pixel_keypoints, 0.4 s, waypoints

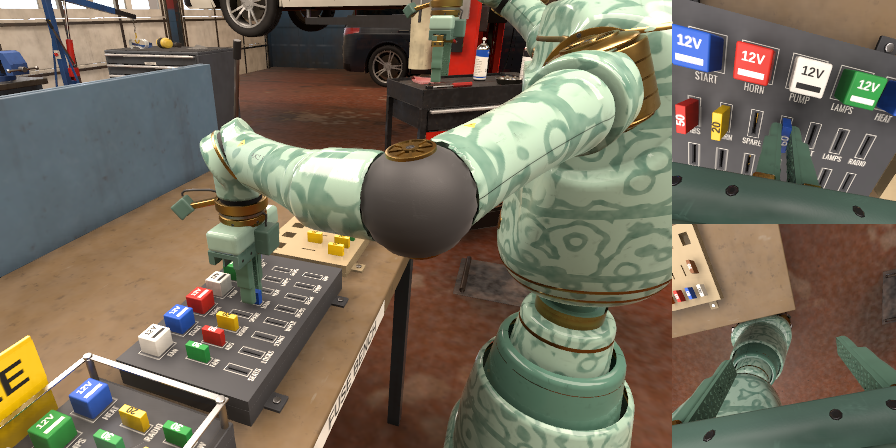R 240 -347 1015, 1 90 43, 36 -41 84, 110. L -125 100 649, 1 90 43, 36 -40 84, 8. Base. Camera 427, -1 -90 -43

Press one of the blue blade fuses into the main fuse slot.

R607189499598280499607270499 L407489499422588506409609493 B500500500
